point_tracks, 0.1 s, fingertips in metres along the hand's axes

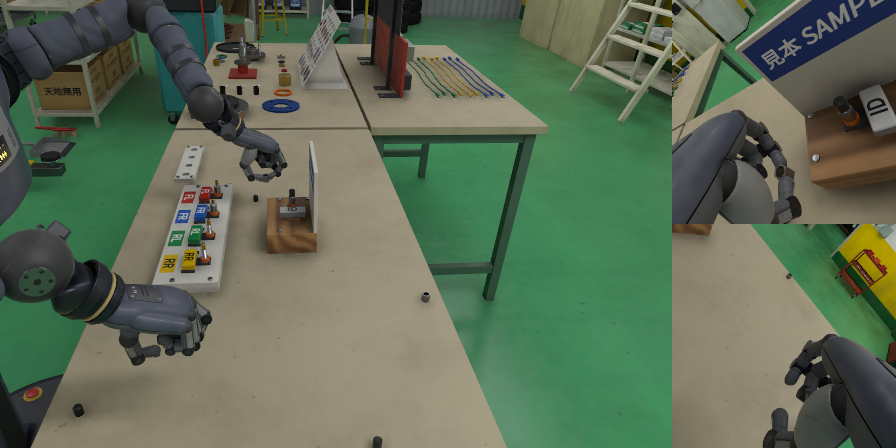R -213 169 660, 2 84 55, 88 -28 39, 15, tips 17 26 106, 17 68 108, 7 44 74, -10 40 66, -21 39 59. L -161 -100 1162, 2 83 55, -91 24 -33, 3, tips 18 -33 106, 18 -58 108, 7 -45 63, -10 -42 56, -22 -42 51. Base. Camera 621, 3 -85 -52
0: (152.4, 280.6, 0.595)
1: (159.0, 356.7, 0.653)
2: (185.6, 346.6, 0.667)
3 thumb: (0.017, 0.026, 0.106)
4 index: (0.017, 0.068, 0.108)
5 middle: (0.007, 0.044, 0.074)
6 ring: (-0.010, 0.040, 0.066)
7 little: (-0.021, 0.039, 0.059)
10: (259.8, 130.9, 1.096)
11: (260.5, 180.7, 1.158)
12: (270.1, 178.5, 1.166)
13 thumb: (0.018, -0.033, 0.106)
14 index: (0.018, -0.058, 0.108)
15 middle: (0.007, -0.045, 0.063)
16 ring: (-0.010, -0.042, 0.056)
17 little: (-0.022, -0.042, 0.051)
base: (0.000, 0.000, 0.000)

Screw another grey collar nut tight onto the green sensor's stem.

0: (152.5, 280.7, 0.595)
1: (159.3, 356.7, 0.653)
2: (185.6, 346.7, 0.667)
3 thumb: (0.017, 0.025, 0.107)
4 index: (0.018, 0.067, 0.108)
5 middle: (0.007, 0.043, 0.073)
10: (242.3, 138.4, 1.060)
11: (244.2, 189.3, 1.122)
12: (252.9, 187.4, 1.128)
13 thumb: (0.018, -0.037, 0.104)
14 index: (0.019, -0.051, 0.105)
16 ring: (-0.011, -0.042, 0.057)
17 little: (-0.021, -0.042, 0.051)
